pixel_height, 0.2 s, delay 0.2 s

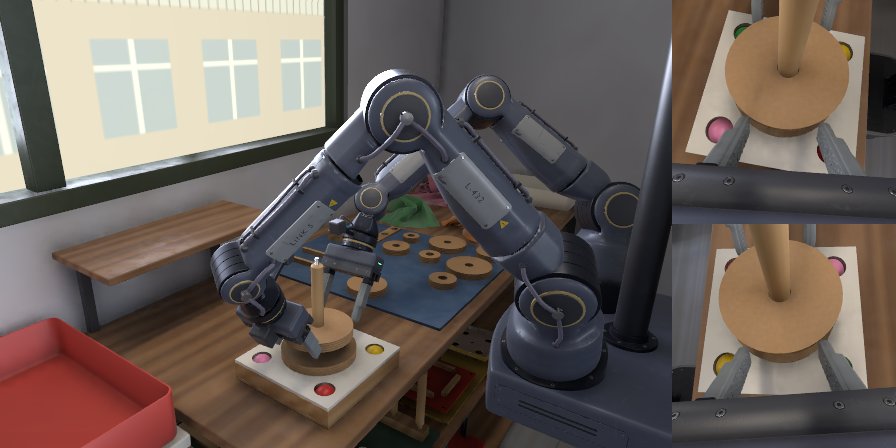R 2 487 874, -30 82 -48, -84 0 54, 69. L -71 487 758, 30 82 48, 85 0 -53, 69. Base. Camera 591, 0 34 94, 100 0 0

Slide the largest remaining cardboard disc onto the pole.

R337320081499500501499 L298353080501501500499 B500500500
